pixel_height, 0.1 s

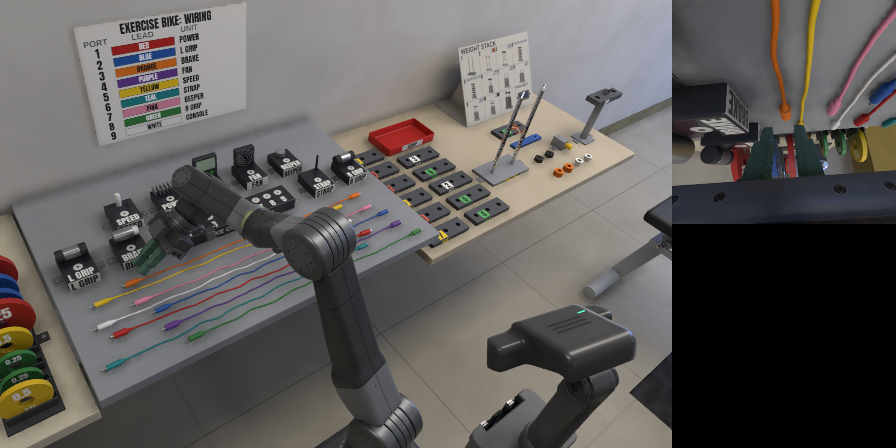R -331 927 813, -62 64 -46, 59 0 -81, 20. Base. Camera 974, 8 68 73, 99 -12 0

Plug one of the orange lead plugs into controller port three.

R136271034501500500500 B500500500
